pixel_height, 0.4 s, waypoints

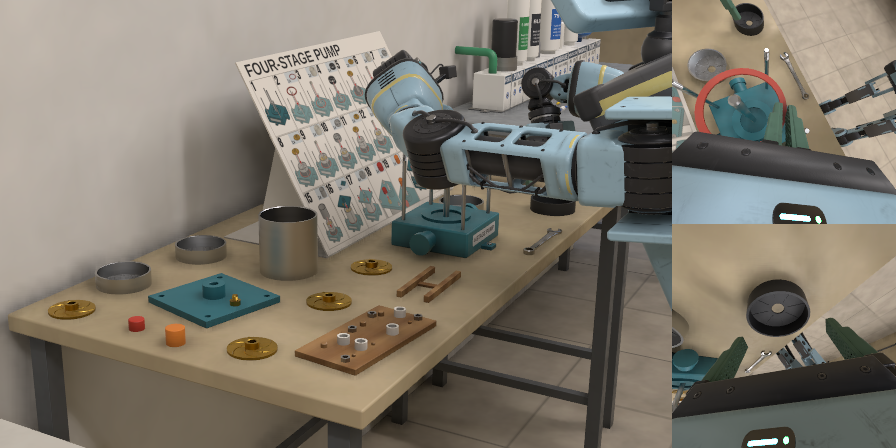R 471 571 2132, 13 90 -42, 96 -1 27, 110. L 237 451 1864, 61 75 27, 40 0 -92, 7. Base. Camera 638, 0 30 95, 100 0 0

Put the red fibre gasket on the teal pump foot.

L461201095500500500493 B500500500
